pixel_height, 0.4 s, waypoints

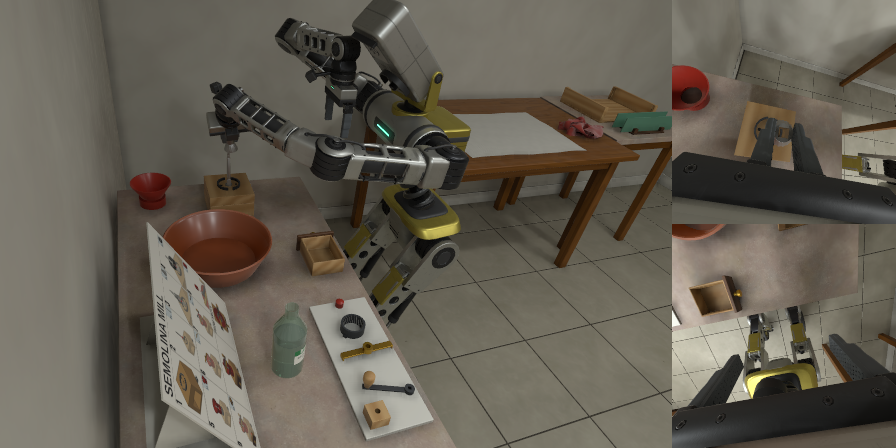R 66 542 1263, 0 100 0, -37 0 93, 110. L -226 605 1235, -11 77 63, 95 -11 31, 21. Base. Camera 856, 7 57 82, 99 -12 0

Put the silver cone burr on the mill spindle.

R335123314500500500500 L226137243502500500479 B500500500
